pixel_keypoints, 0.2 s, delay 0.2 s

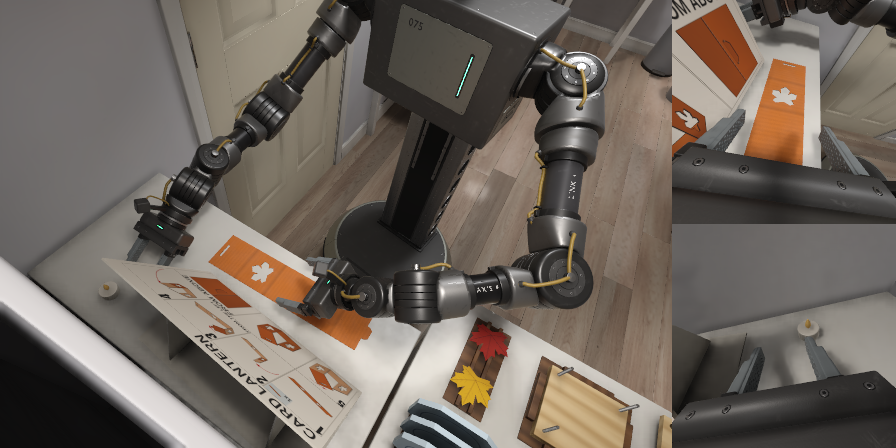R -414 103 808, -50 86 -9, -85 -47 26, 57. L -81 123 815, -75 -3 67, 51 -68 53, 103. Base. Camera 1592, 7 -58 -81

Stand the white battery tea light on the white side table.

R316512504296598505274572504 L494604538469562531439622537
